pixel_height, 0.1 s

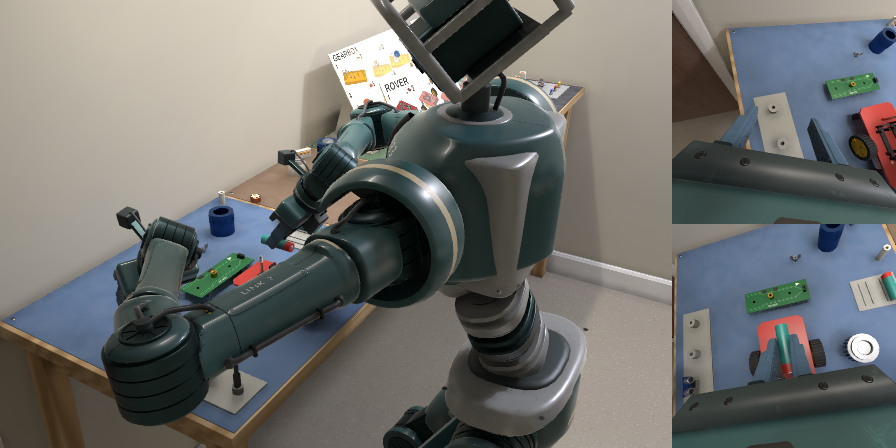R -109 612 1108, -51 80 31, 52 0 85, 17. L -302 611 925, -38 75 55, 83 1 56, 70. Base. Camera 745, 0 47 88, 100 0 0

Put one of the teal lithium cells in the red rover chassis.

R274256111499500500492 L146293134 B500500500
